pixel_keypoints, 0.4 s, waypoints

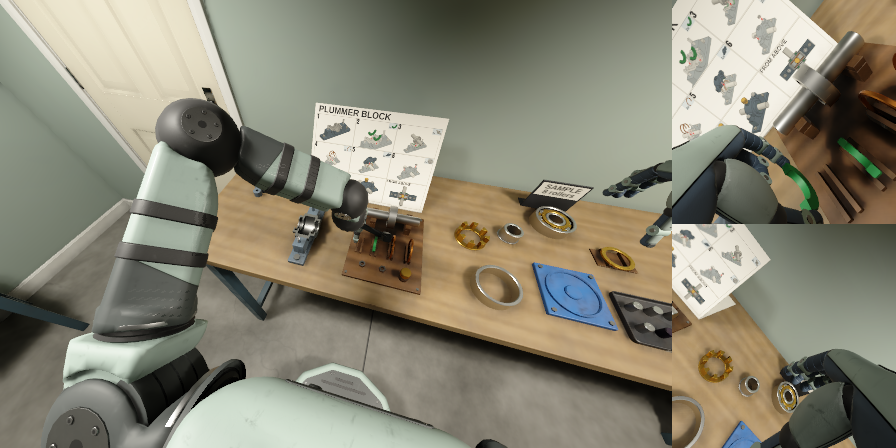R 441 -16 336, 0 62 79, 25 -76 60, 81, tips 13 -10 103, 18 89 104, 3 90 105, -11 90 102. L 64 19 646, 1 62 78, -25 76 -60, 32, tips 12 -7 104, 12 -67 105, 6 -37 55, -8 -34 49. Base. Head 14 52. Camera 599, 0 -62 -79

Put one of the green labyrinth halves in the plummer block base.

R884374498810523499774449499 L495446493493500501497485487t500488499i501512498m500500498r500499498 B500500500
